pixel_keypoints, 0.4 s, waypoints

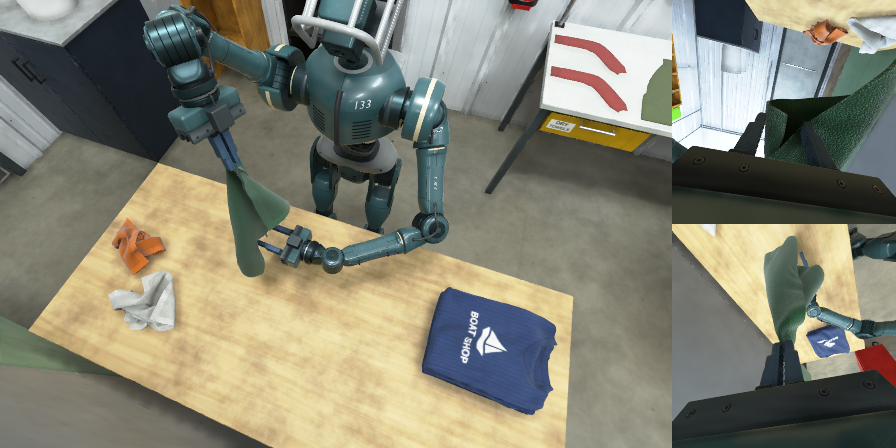R -196 -117 622, 19 71 68, 61 -62 48, 4. L -201 32 968, -92 -34 20, -39 82 -42, 50. Base. Camera 1936, -3 -47 -88

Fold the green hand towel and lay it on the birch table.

R366314500391410502399402498 L467537500425530500436501500
